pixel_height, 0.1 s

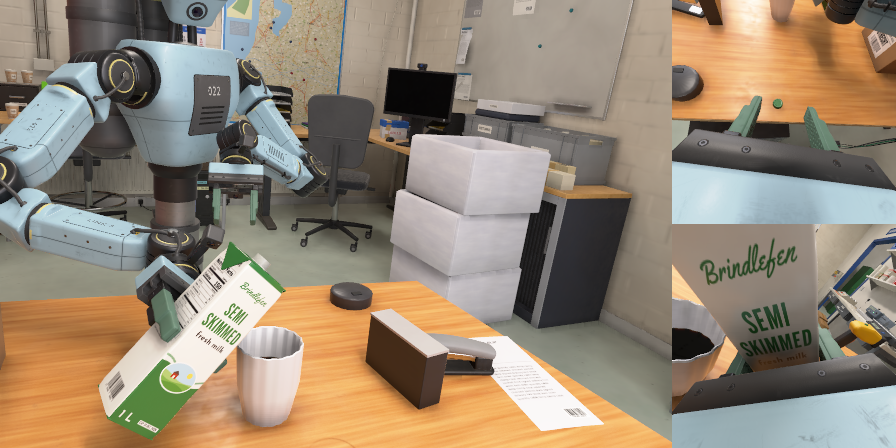R -134 313 518, 41 13 -90, -60 -70 -38, 66. L -176 297 982, 14 65 -75, -98 1 -17, 60. Camera 445, 3 29 96, 100 -9 0

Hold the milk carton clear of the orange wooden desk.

R191344132496500506494 L234216148
